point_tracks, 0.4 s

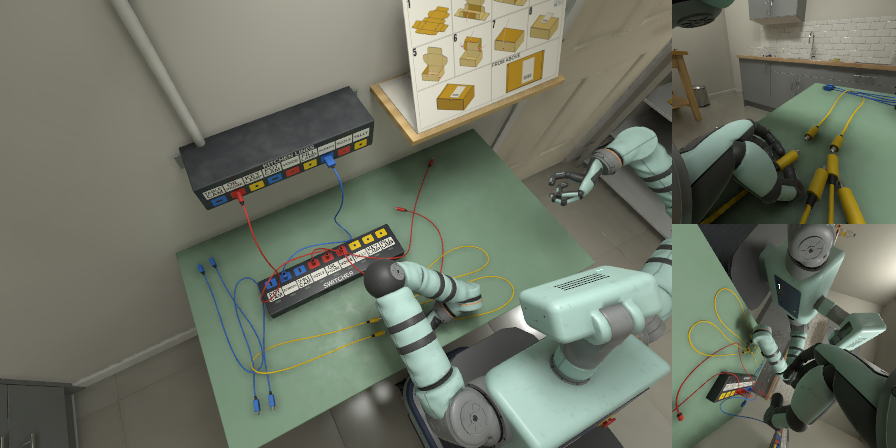R 536 -87 853, -82 6 57, -25 86 -45, 13, tips 14 21 91, 14 57 91, 5 37 62. L 188 294 967, -69 15 71, 27 -85 44, 9, tips 15 -24 88, 16 -54 88, 5 -37 60. Base. Camera 1806, -3 -47 -88
0: (607.7, 182.4, 0.785)
1: (546.7, 183.2, 0.861)
2: (547.2, 193.9, 0.846)
3: (0.014, 0.021, 0.091)
4: (0.014, 0.057, 0.091)
5: (0.005, 0.037, 0.062)
10: (438.6, 328.6, 0.883)
11: (401.5, 320.5, 0.974)
12: (399.6, 330.5, 0.961)
13: (0.015, -0.024, 0.088)
14: (0.016, -0.054, 0.088)
15: (0.005, -0.037, 0.060)
base: (0.000, 0.000, 0.000)

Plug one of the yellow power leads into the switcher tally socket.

0: (607.5, 182.4, 0.785)
1: (546.6, 183.1, 0.861)
2: (547.0, 193.9, 0.846)
3: (0.015, 0.020, 0.090)
4: (0.014, 0.058, 0.091)
10: (442.2, 328.2, 0.871)
11: (404.8, 316.8, 0.966)
12: (401.7, 333.4, 0.945)
13: (0.013, -0.012, 0.091)
14: (0.014, -0.065, 0.092)
15: (0.005, -0.037, 0.064)
